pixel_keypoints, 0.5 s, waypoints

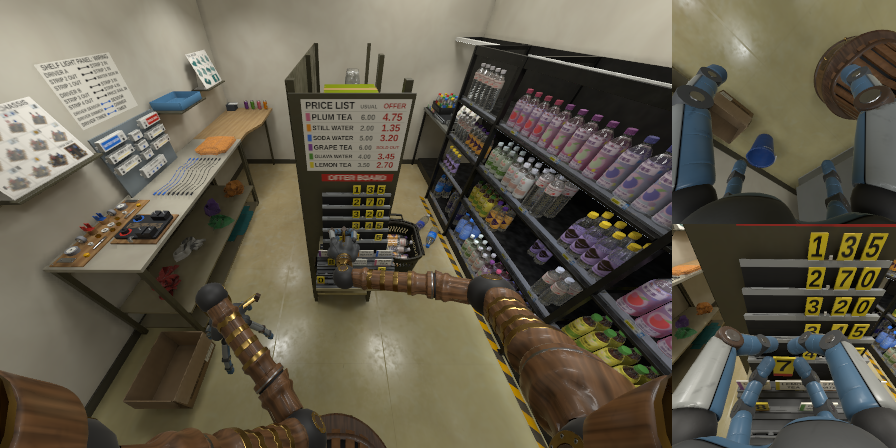R 31 52 1016, 0 -45 89, 71 63 32, 35, tips 0 -25 174, 20 0 173, 5 29 177, -27 -5 176. L -356 416 835, 0 73 68, 100 0 0, 195, tips 0 110 179, 110 0 179, 0 -110 179, -110 0 179. Base. Head 0 43. Camera 973, 0 -73 -68

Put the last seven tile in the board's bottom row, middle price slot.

R532531554527506549532513545t500500501i500500500m495491496r508505496 L394644500433665500376665500 B500500500 E500500
